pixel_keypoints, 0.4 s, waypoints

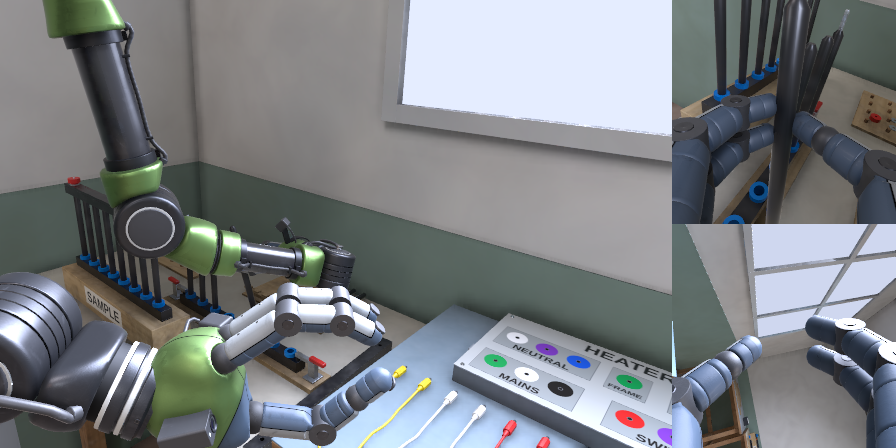R 19 90 335, 97 -23 -1, -22 -91 -35, 30, tips 0 -24 146, 12 23 147, -12 23 147. L -202 70 1051, -96 6 28, 24 -41 88, 7, tips 0 13 144, 12 -12 146, -12 -12 146. Base. Camera 619, 3 -94 -34

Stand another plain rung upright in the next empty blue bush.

Rt500500500i500500500m500500500 L447565493399548495395552501t500479490i500520491m500520491
